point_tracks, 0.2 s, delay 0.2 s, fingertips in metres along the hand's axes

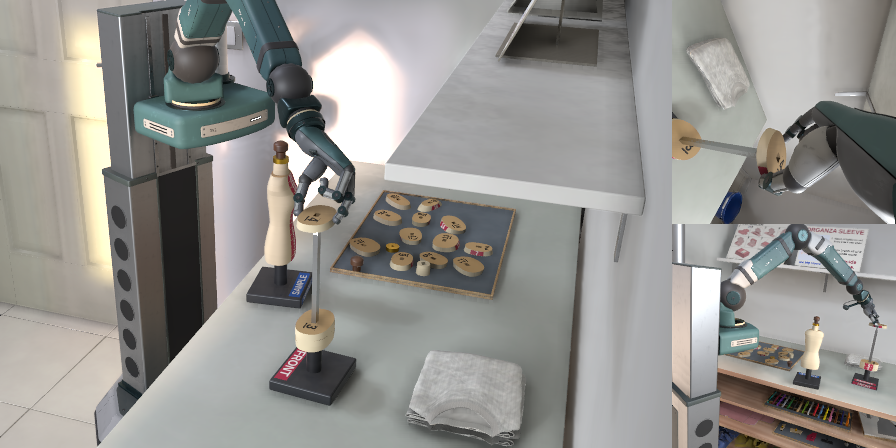R -26 -19 1321, -27 94 -22, 91 17 -37, 36, tips 16 10 125, 15 79 125, 6 44 69. Base. Camera 861, 3 -91 -42
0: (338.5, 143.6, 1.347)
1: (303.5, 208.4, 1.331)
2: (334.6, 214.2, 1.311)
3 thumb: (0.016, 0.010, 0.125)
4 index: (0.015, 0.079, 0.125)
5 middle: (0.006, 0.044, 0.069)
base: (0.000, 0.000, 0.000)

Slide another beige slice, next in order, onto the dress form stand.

0: (338.3, 152.7, 1.355)
1: (307.7, 218.0, 1.336)
2: (330.4, 222.3, 1.321)
3 thumb: (0.016, 0.015, 0.125)
4 index: (0.016, 0.074, 0.125)
5 middle: (0.006, 0.044, 0.068)
